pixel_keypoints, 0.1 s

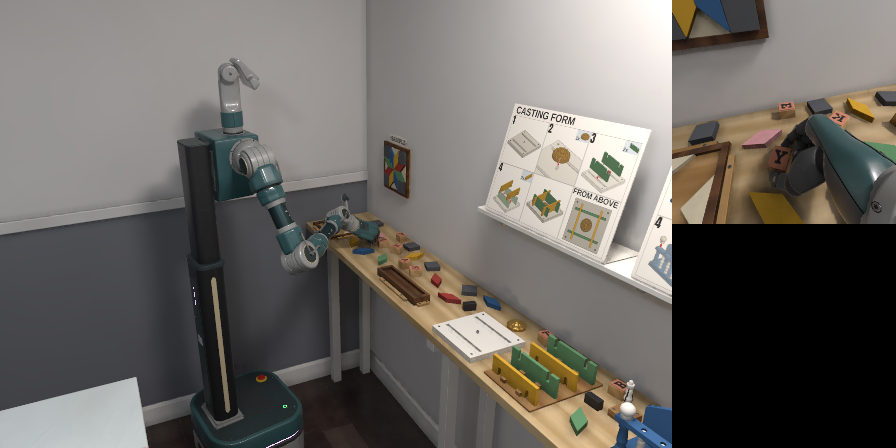R 133 53 2255, 10 47 88, 99 0 -11, 22, tips 15 20 124, 15 72 125, 6 43 73, -10 40 65, -22 39 59. Base. Camera 882, -2 -93 -36

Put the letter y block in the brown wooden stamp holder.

R530497500529518500535518500t501512498i502489498m500500497r500500497l501500497 B500500500
